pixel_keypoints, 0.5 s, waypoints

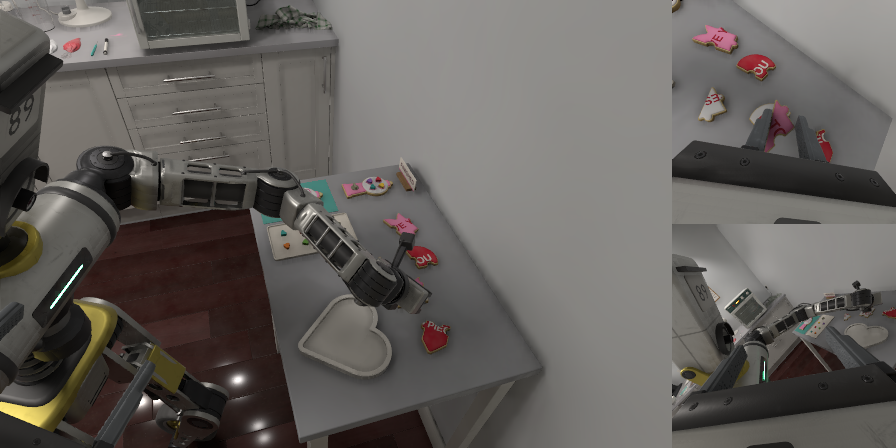R -224 108 374, 17 -56 82, 88 46 13, 110. L 162 129 883, 49 16 86, 70 52 -49, 34. Base. Camera 790, 3 -70 -71

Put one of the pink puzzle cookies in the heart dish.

R130884501 L494621457526621478505604468 B500500500
